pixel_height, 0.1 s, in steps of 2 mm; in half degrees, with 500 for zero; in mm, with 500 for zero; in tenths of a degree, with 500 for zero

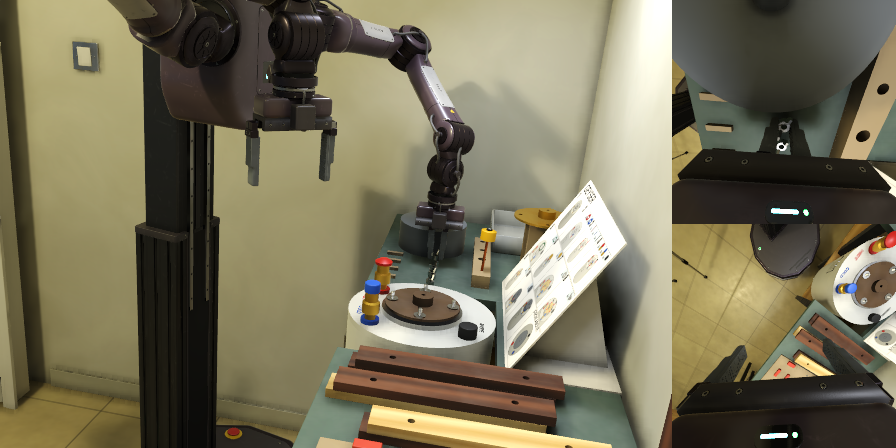R -54 272 1046, 0 100 -1, 88 1 48, 110. L 279 582 1576, 0 100 0, 98 0 -21, 15. Base. Camera 1430, 2 31 95, 100 -6 0

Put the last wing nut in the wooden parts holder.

R289174579500500500500 L434257418500500500485 B500500500
